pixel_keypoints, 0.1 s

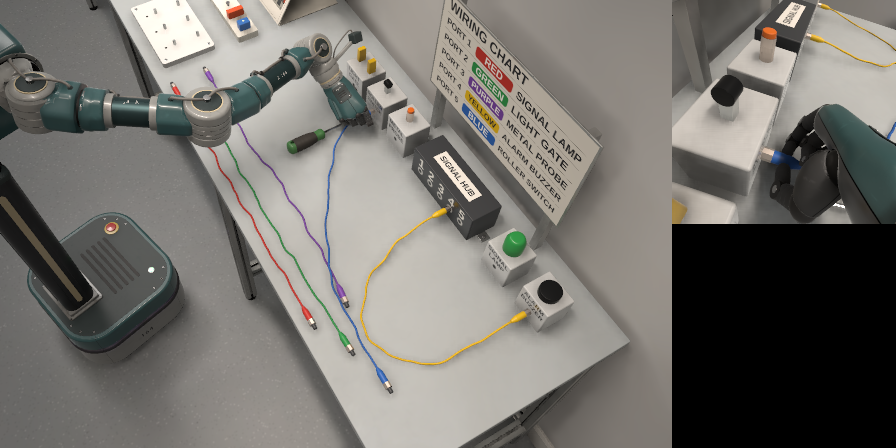R 73 -265 1651, 36 32 88, 44 77 -46, 1, tips 17 35 106, 18 57 107, 6 45 62, -10 44 55, -22 42 50. Base. Camera 1300, 0 -52 -86

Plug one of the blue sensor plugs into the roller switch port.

R512304500526337499529343501t500502499i500498500m500499501r500500500l500500500 B500500500
